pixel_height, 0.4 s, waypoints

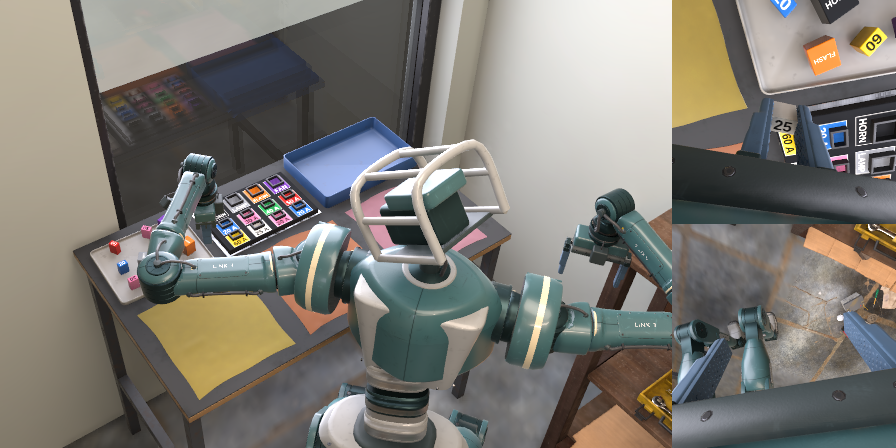R 606 1340 1222, 0 100 0, 95 0 -31, 110. L -267 1410 1389, 0 100 0, -19 0 98, 22. Base. Camera 1493, 2 70 71, 100 -3 0

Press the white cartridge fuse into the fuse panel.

R588273153 L227222086501553500479 B500500500
